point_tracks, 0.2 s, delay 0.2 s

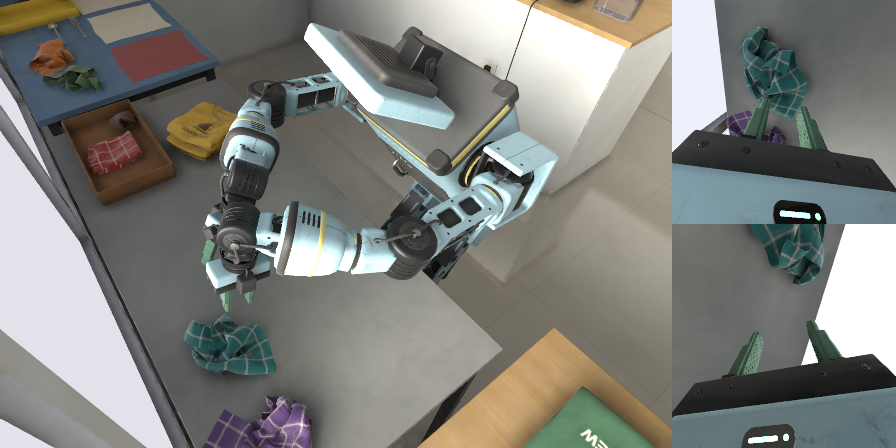R -262 67 985, -41 75 52, -47 31 -83, 62. L -202 157 909, -16 72 67, 83 -27 49, 38. Base. Camera 954, 0 -65 -76
0: (233.4, 211.9, 0.923)
1: (229.8, 246.2, 1.019)
2: (204.5, 259.8, 0.952)
10: (238.0, 260.6, 0.828)
11: (250.1, 294.5, 0.923)
12: (223.8, 304.4, 0.895)
base: (0.000, 0.000, 0.000)

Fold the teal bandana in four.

0: (246.6, 220.1, 0.937)
1: (231.5, 253.3, 1.023)
2: (215.2, 269.0, 0.949)
10: (241.7, 275.6, 0.817)
11: (256.1, 307.4, 0.913)
12: (229.2, 317.7, 0.888)
